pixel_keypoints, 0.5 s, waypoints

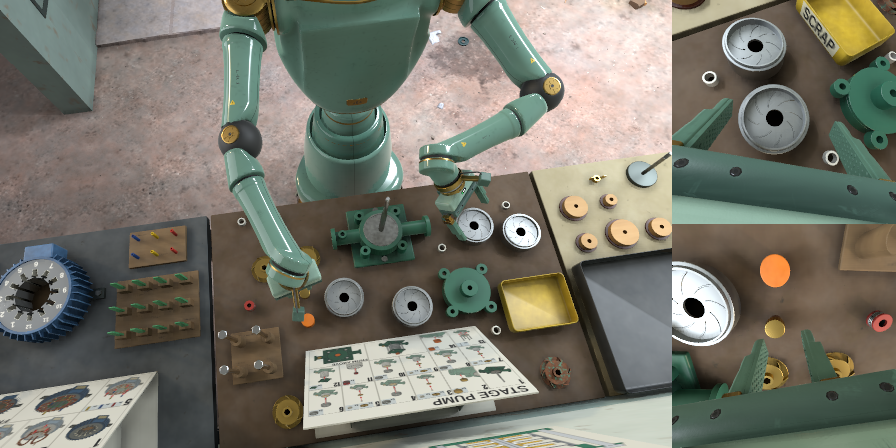R -90 158 1026, 1 37 93, -92 36 -14, 39. L 345 -17 1073, 57 61 55, -56 78 -28, 110. Base. Camera 1078, -2 -36 -93

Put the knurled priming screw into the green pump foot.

R457577500 L619444521626521514652465512 B500500500
